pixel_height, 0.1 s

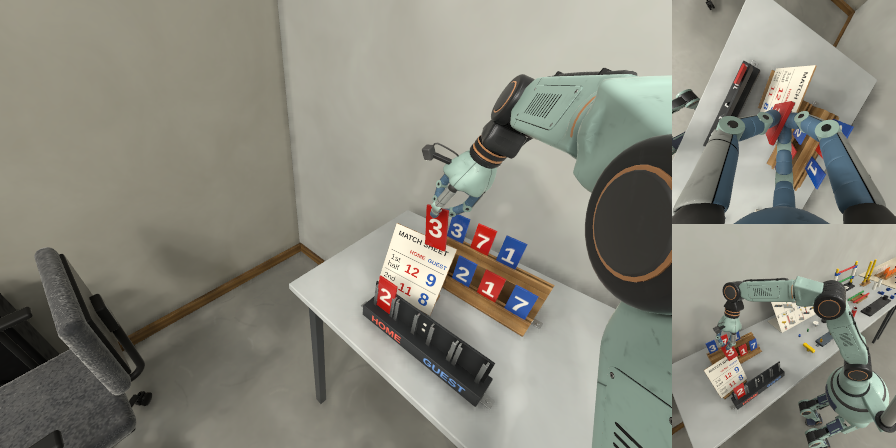R 225 348 541, -27 92 27, 73 1 69, 3, tips 0 -13 146, 5 4 146, -7 4 145. Base. Camera 667, 0 58 81, 100 0 0

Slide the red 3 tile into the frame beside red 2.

R428226299496499498497t500511494i489492493m511493493
